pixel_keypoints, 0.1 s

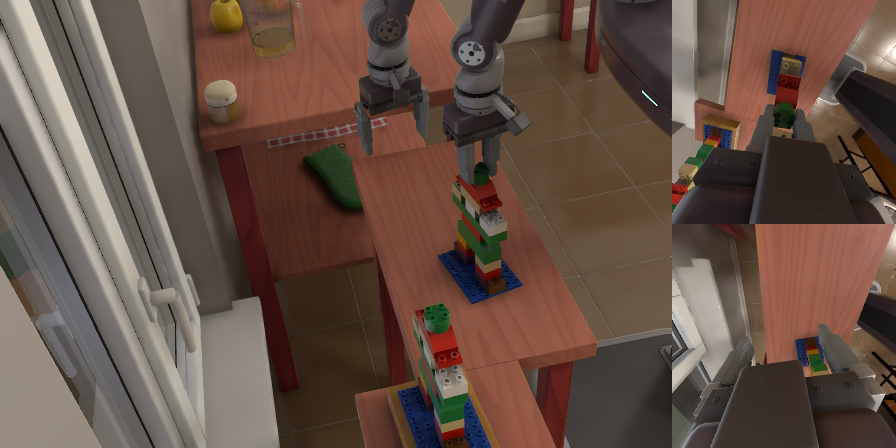R 102 -152 1386, 12 75 65, 93 -32 20, 94. L 222 -85 1238, 12 75 65, 93 -32 20, 29. Base. Camera 1759, -12 -75 -65

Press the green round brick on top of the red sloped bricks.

R552280500527383500586355500 L640330506646423503635429508 B500500500
